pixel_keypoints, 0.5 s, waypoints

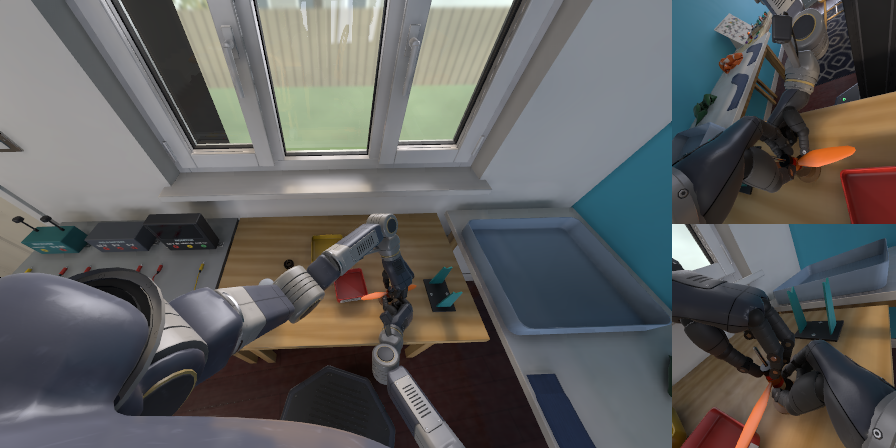R 181 246 761, -23 -30 92, 96 -22 17, 4, tips 16 33 124, 16 59 125, 7 45 63, -10 43 56, -22 42 51. L 178 214 730, 1 63 78, -52 -66 54, 13, tips 16 -32 124, 24 -58 125, 6 -61 125, -10 -43 56, -22 -41 51. Base. Camera 786, 0 -63 -78

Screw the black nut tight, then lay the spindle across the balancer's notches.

R571643500550607501553605498t503532486i507467482r500500500l500500500 L561569501552591496554599503t499485495i498507498m500508497r500500500l501500500 B500500500
